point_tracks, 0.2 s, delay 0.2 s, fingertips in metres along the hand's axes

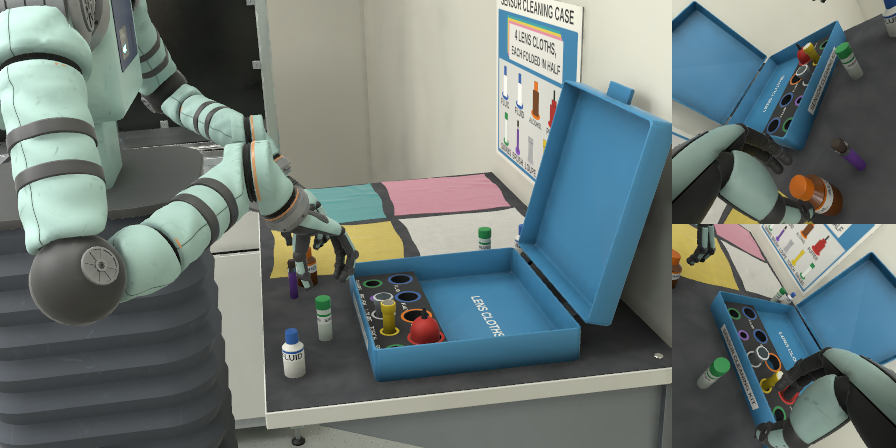R -17 74 1134, 8 94 34, 85 -24 46, 36, tips 12 15 105, 18 64 106, 4 64 106. L -56 29 1419, 6 94 34, -91 -8 40, 41, tips 13 -13 105, 18 -66 106, 3 -67 106. Base. Camera 591, -7 -94 -34
0: (315.5, 194.6, 1.093)
1: (305.3, 282.0, 1.120)
2: (340.3, 271.1, 1.147)
3 thumb: (0.012, 0.015, 0.105)
4 index: (0.018, 0.064, 0.106)
5 middle: (0.004, 0.064, 0.106)
10: (297.1, 173.6, 1.378)
11: (287.0, 238.2, 1.431)
12: (318.5, 241.4, 1.406)
13 thumb: (0.013, -0.013, 0.105)
14 index: (0.018, -0.066, 0.106)
15 middle: (0.003, -0.067, 0.106)
base: (0.000, 0.000, 0.000)

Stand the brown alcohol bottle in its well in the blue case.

0: (282.2, 207.8, 1.078)
1: (271.5, 296.1, 1.105)
2: (308.6, 284.6, 1.132)
3 thumb: (0.012, 0.014, 0.105)
4 index: (0.018, 0.065, 0.106)
5 middle: (0.004, 0.064, 0.105)
10: (297.6, 180.7, 1.382)
11: (287.6, 244.9, 1.435)
12: (318.8, 248.1, 1.410)
13 thumb: (0.013, -0.012, 0.105)
15 middle: (0.003, -0.066, 0.106)
